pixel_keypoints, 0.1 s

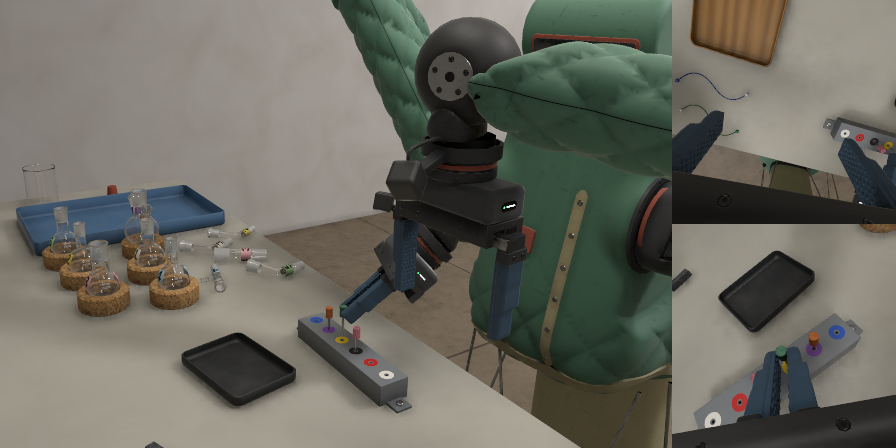R 21 118 868, -74 66 12, -14 -33 93, 9. L 106 70 596, -2 94 33, -60 -28 75, 110. Camera 474, 2 -94 -33

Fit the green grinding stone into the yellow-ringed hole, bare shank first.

R579544501515634506512623497 L621426500564575500665651500
